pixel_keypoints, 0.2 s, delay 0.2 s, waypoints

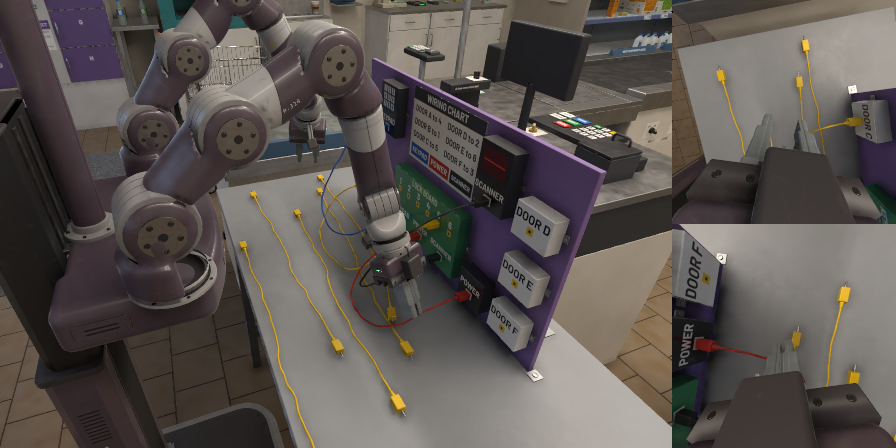R 145 163 831, 31 92 25, -74 40 -54, 4. L -79 -191 1226, -4 57 82, 100 4 3, 34. Base. Camera 1537, 0 -84 -55

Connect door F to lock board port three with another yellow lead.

R558552519575635508563644510 L484374580490414578473416572 B501500500
